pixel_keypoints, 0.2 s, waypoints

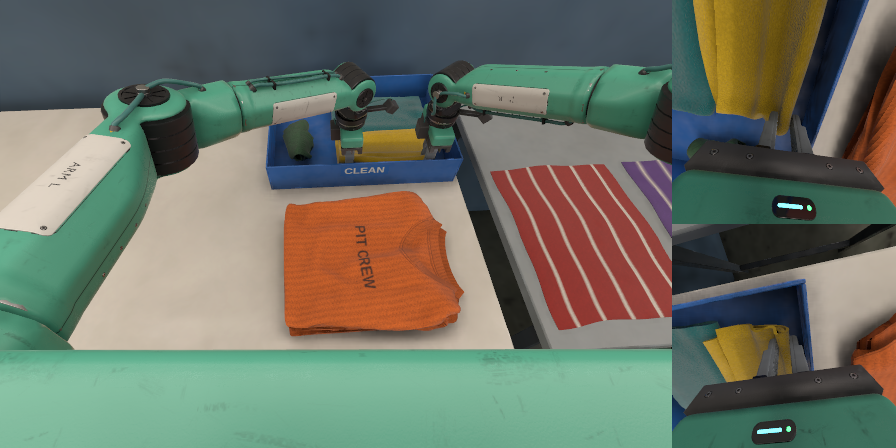R 230 -171 823, -1 51 86, 5 86 -51, 17. L 33 -169 819, 0 48 88, 6 87 -48, 19. Base. Head 0 57. Camera 666, 0 -54 -84

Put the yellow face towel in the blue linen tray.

R604332480589379485592399480 L515334479513399481512381482
